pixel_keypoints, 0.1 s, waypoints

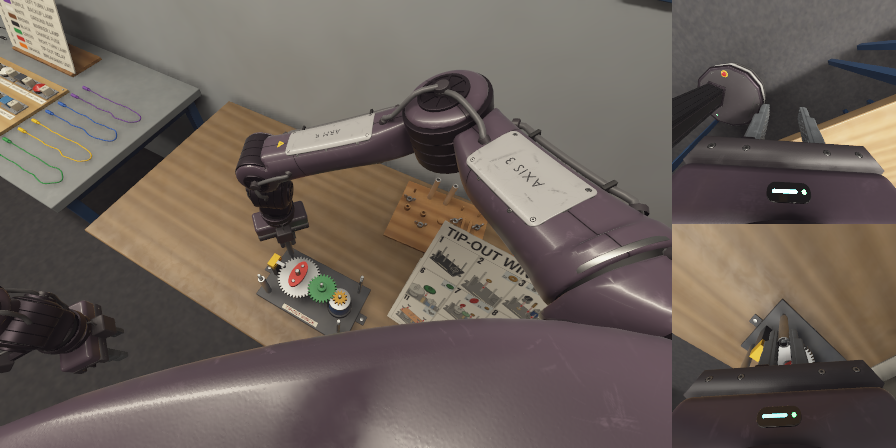R -119 41 727, 0 50 87, 95 -28 16, 15. L -450 247 610, 0 50 87, -48 -76 44, 41. Base. Head -10 60. Camera 1614, 0 -50 -87

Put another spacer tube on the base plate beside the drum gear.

R444491519448529519456525515 L238662499280656499285698500 B500500500
